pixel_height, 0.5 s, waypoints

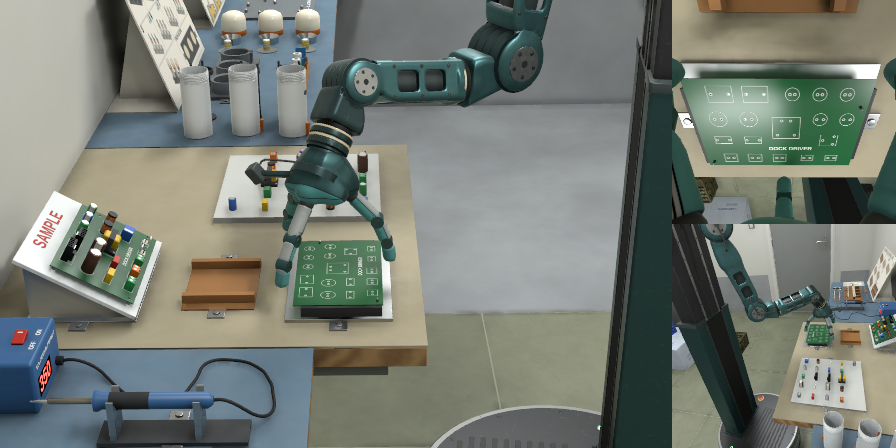R -37 714 1393, -5 100 0, 51 3 86, 148, tips 0 -96 145, 84 48 145, -83 48 145. Base. Camera 749, -1 43 90, 100 2 0

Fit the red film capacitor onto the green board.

R318209102500499498500t500502501i498499501m500500501 B500500500
